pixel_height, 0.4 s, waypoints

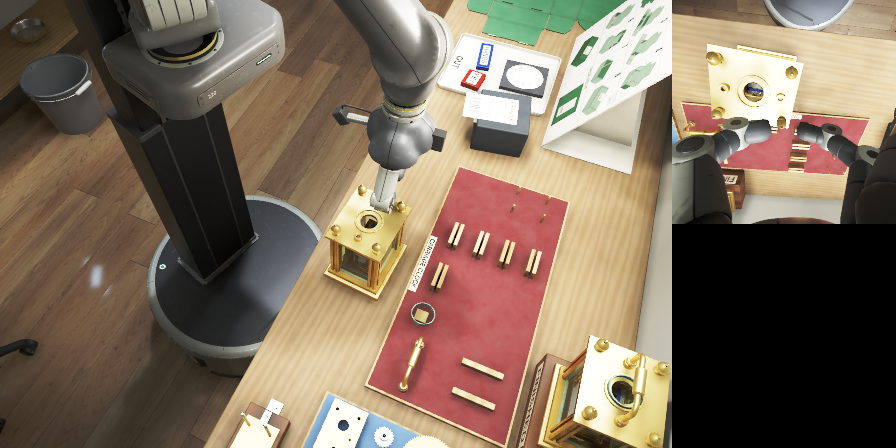R 89 692 540, 0 100 0, 37 0 93, 27, tips 0 -26 158, 30 125 157, 0 24 160, -30 125 157. Base. Camera 885, -1 83 56, 100 1 0

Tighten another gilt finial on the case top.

R402195182500468499501t500500500i500500500m500501500r500500500 B500500500
